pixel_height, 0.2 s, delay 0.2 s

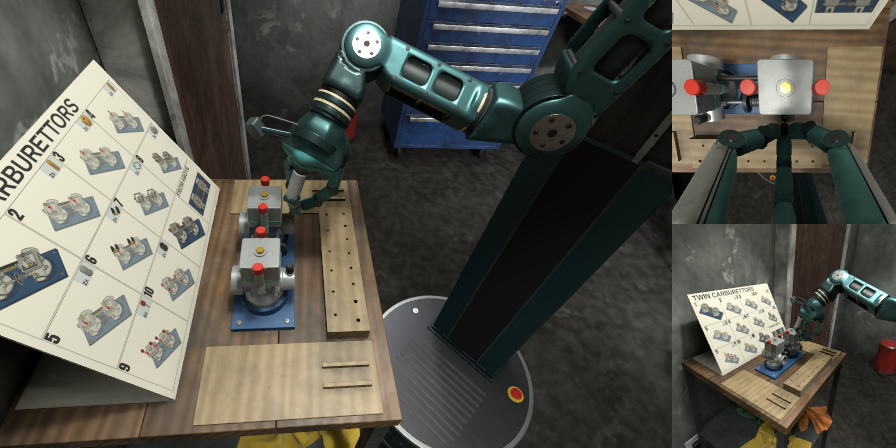R -28 410 444, -22 98 -2, 42 11 90, 8, tips 0 -13 153, 13 7 152, -7 4 151. Base. Camera 520, 5 72 69, 100 -8 0

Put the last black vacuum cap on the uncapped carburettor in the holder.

R295205100500500499492t500502499i496497498m500500500 B500500500
